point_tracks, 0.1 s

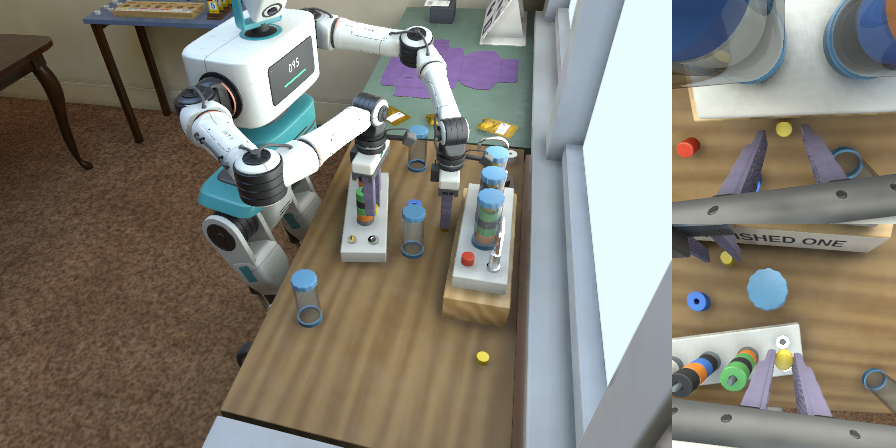R 88 -43 1236, 7 75 66, -36 63 -68, 25. L 288 -20 1360, 7 75 66, -18 66 -73, 50. Base. Camera 946, -7 -75 -66
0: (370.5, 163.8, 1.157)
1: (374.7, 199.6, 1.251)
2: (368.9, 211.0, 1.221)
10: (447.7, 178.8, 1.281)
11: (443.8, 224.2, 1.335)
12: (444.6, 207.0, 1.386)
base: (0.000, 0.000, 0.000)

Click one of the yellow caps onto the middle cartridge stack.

0: (368.5, 143.6, 1.174)
1: (371.2, 183.2, 1.260)
2: (368.6, 188.1, 1.246)
10: (447.3, 179.3, 1.281)
11: (443.7, 224.6, 1.335)
12: (444.5, 207.4, 1.386)
